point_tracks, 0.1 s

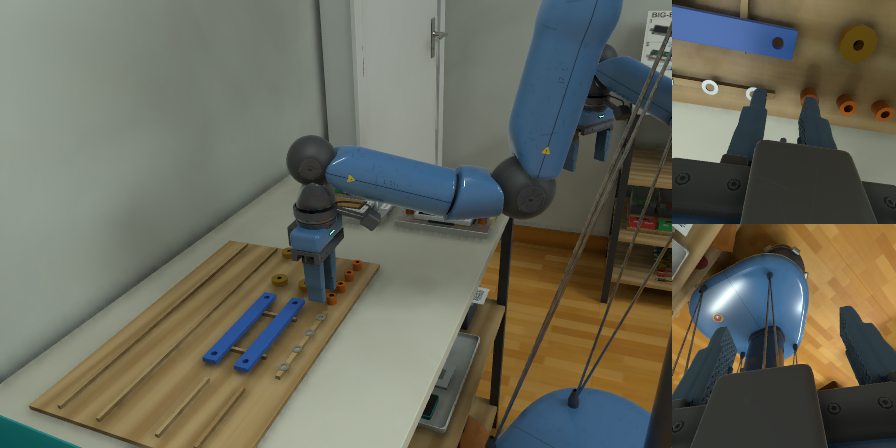R 573 -147 1333, 6 90 44, 87 -27 42, 94. L -23 106 960, 6 90 44, 40 -42 81, 31. Base. Camera 567, -6 -90 -44
0: (591.1, 107.7, 1.280)
1: (567.0, 164.6, 1.309)
2: (600.9, 153.7, 1.357)
10: (315.8, 221.8, 0.908)
11: (327.5, 279.2, 0.981)
12: (314.5, 295.0, 0.939)
base: (0.000, 0.000, 0.000)

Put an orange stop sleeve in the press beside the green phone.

0: (591.3, 107.7, 1.282)
1: (567.2, 164.6, 1.310)
2: (601.0, 153.8, 1.358)
10: (316.3, 221.3, 0.908)
11: (327.9, 278.8, 0.981)
12: (314.9, 294.5, 0.940)
base: (0.020, -0.051, -0.001)
